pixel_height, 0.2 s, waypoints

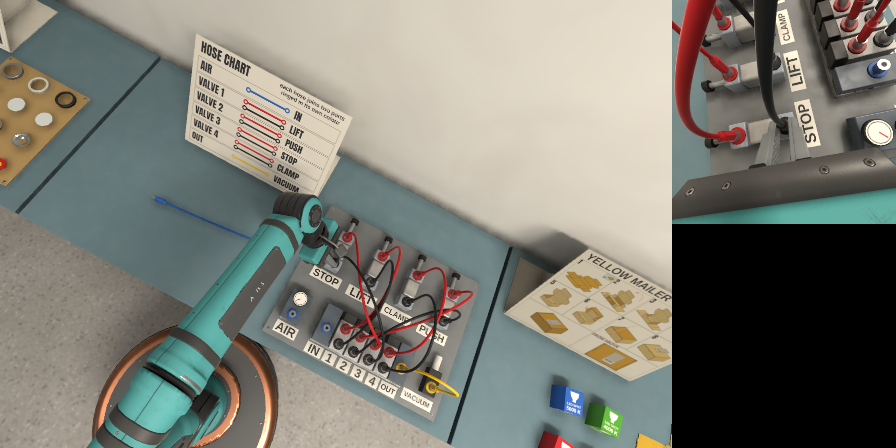R 143 878 190, 48 84 -24, -45 0 -89, 13. Base. Camera 961, 16 94 31, 99 -17 0

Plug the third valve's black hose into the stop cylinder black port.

R333258083500500500514 B500500500
